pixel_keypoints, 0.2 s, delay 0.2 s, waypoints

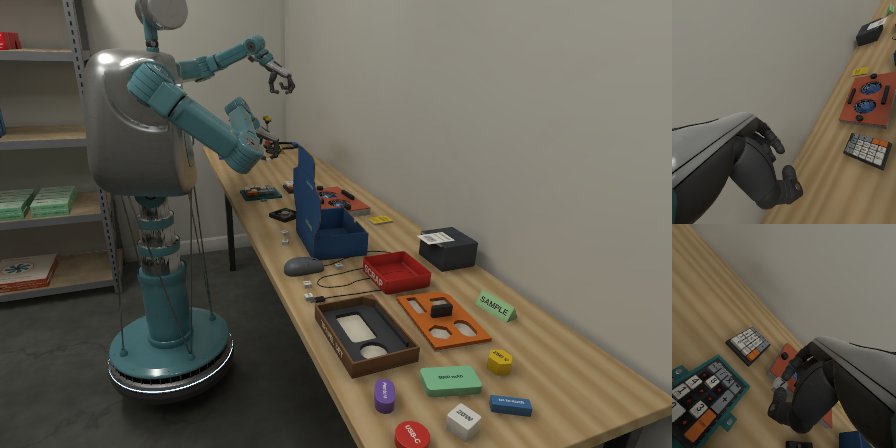R -251 -236 1636, 0 92 39, 89 -17 42, 6, tips 17 31 107, 18 60 108, 6 45 63. L -224 -537 1827, 0 93 38, -100 -2 4, 12, tips 18 -28 106, 17 -66 108, 7 -43 74. Base. Camera 1358, 3 -93 -38

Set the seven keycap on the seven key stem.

R424392572424437572428436569t500505498i501493497m500500500 L444261500442307500450307500t500500501i500501500m500500500 B500500500
